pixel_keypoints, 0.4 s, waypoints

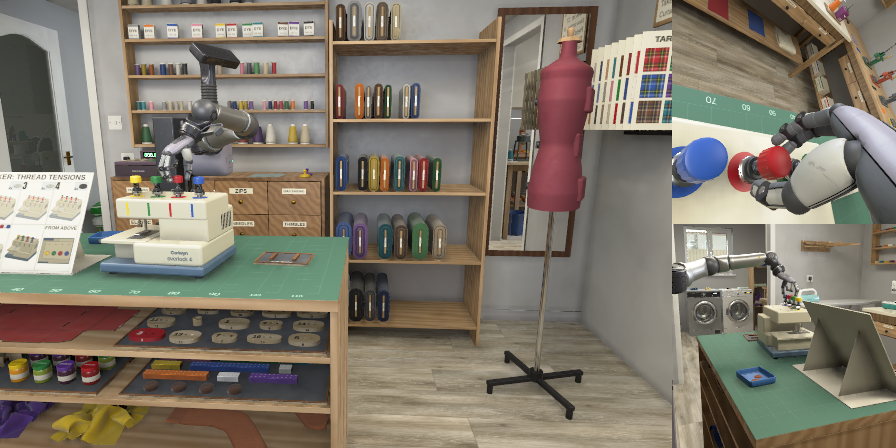R -431 -127 1213, 2 98 22, -74 16 -66, 36, tips 12 15 104, 20 64 106, 6 64 106, -8 34 55. Base. Camera 388, 0 -98 -21

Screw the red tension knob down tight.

R339363501344427510340431489t500501500i500500500m500500500r500500499 B500500500
